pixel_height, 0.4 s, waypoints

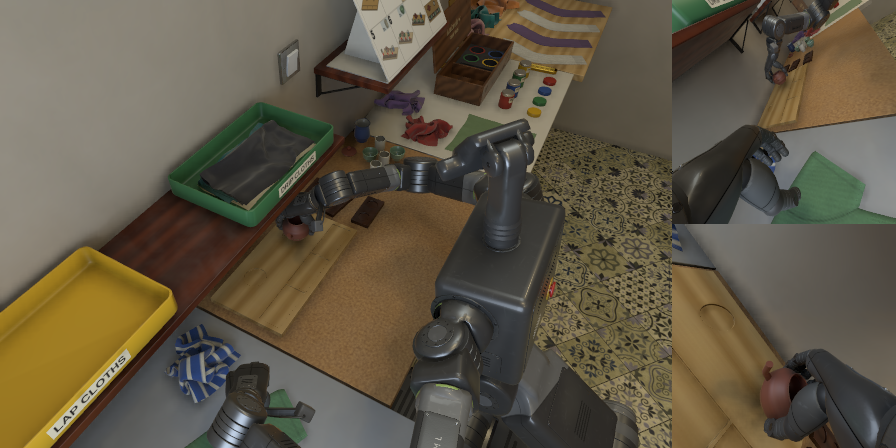R -109 984 935, -1 98 18, -97 -6 25, 69, tips 15 8 125, 21 91 125, 4 93 125, -12 89 122, -28 88 109. L -145 924 424, -1 99 10, 8 10 -99, 46, tips 15 -16 124, 21 -77 125, 4 -78 125, -13 -78 122, -28 -80 109. Base. Camera 1047, 0 72 70, 100 0 0

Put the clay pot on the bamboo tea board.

R283239063500516499485t501517499i500492501m501493499r500499499 L261397124500500500501t500500500i500500500m500500500r500500500l500500500 B500500500
